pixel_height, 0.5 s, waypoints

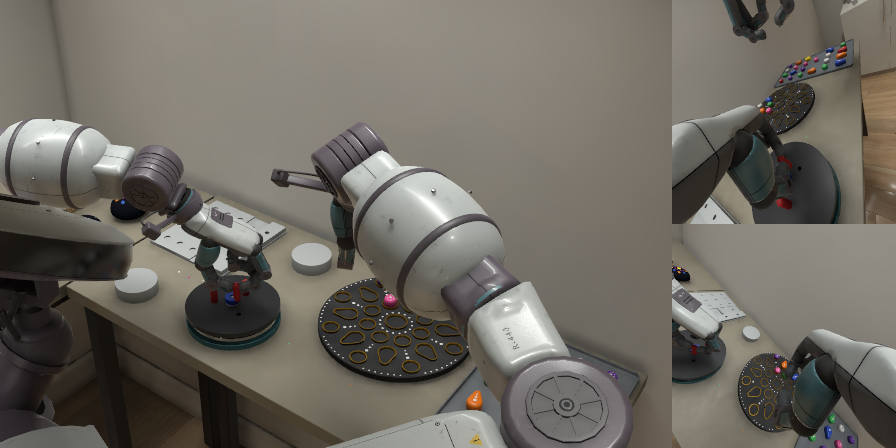R 42 728 1047, 0 100 -1, 26 1 97, 13, tips 24 35 133, 26 82 135, 9 54 93. L -154 880 1153, 5 100 1, -100 5 -8, 0, tips 24 -43 133, 27 -71 135, 8 -56 79. Camera 962, 1 54 84, 100 -2 0

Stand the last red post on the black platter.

R352254234500500500501t500500500i500500500m500501500 L237297068500500500499t500496498i500505498m500500500
